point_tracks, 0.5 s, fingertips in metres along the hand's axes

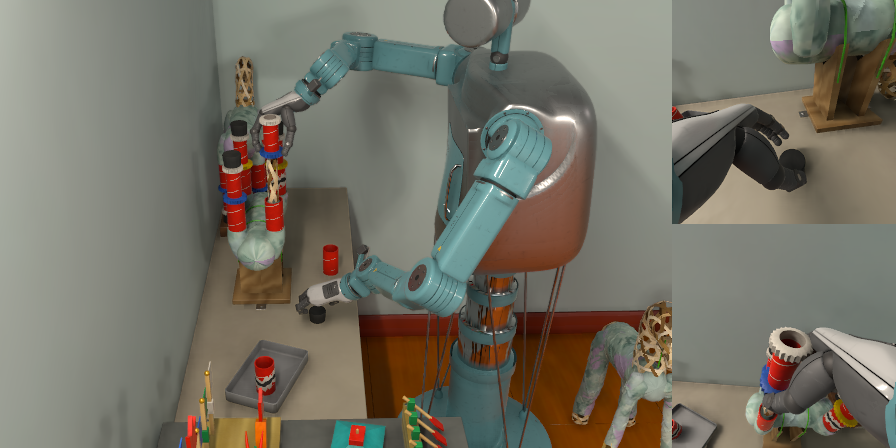R -148 -173 1660, -16 99 6, -94 -17 29, 47, tips 15 13 124, 21 76 125, 4 76 125. L -44 200 1814, -15 43 89, 97 -13 23, 55, tips 15 -12 124, 21 -82 126, 4 -82 126. Base. Camera 1133, 0 -87 -50
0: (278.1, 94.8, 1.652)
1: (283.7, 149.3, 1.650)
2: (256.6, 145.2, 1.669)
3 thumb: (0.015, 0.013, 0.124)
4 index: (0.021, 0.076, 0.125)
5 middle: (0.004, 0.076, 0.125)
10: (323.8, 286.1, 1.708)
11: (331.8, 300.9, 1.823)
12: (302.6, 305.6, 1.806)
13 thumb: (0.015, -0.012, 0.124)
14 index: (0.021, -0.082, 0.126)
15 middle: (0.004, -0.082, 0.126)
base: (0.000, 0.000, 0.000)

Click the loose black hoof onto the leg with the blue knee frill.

0: (278.3, 103.6, 1.663)
1: (281.0, 157.2, 1.663)
2: (259.9, 154.0, 1.678)
3 thumb: (0.015, 0.025, 0.123)
4 index: (0.021, 0.070, 0.125)
5 middle: (0.004, 0.071, 0.124)
10: (324.0, 292.9, 1.722)
11: (330.0, 307.3, 1.836)
12: (304.9, 311.4, 1.821)
13 thumb: (0.015, -0.017, 0.124)
14 index: (0.021, -0.077, 0.126)
15 middle: (0.004, -0.077, 0.126)
